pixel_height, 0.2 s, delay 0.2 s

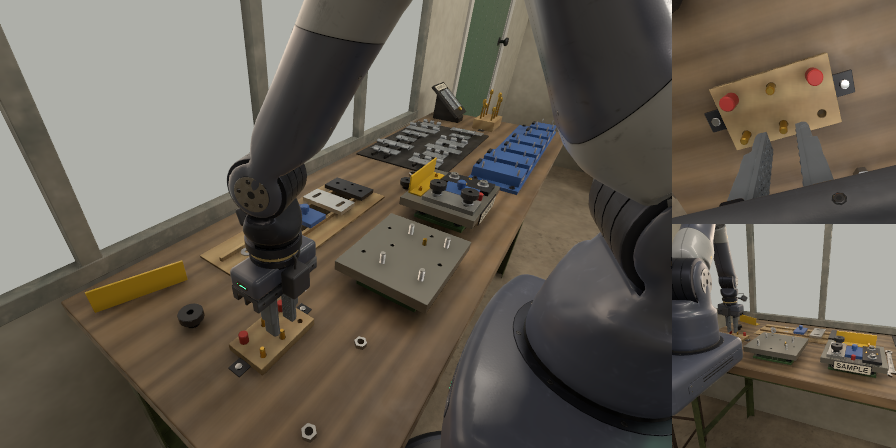R -72 390 346, 0 100 0, 59 0 80, 24. Base. Camera 438, 1 54 84, 100 -2 0

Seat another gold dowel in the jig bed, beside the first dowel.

R281327029499500501500
